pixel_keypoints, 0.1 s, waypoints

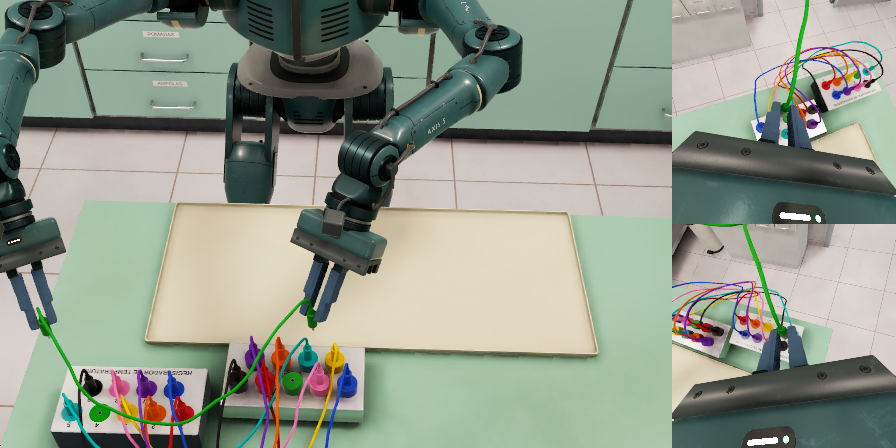R -384 121 1086, 27 95 15, -90 31 -31, 12. L -27 111 1090, -33 93 19, -84 -38 39, 12. Base. Camera 1114, 0 -68 -74

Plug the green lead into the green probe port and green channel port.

R215545514246672507231678513 L485504531453625524467633529 B500500500
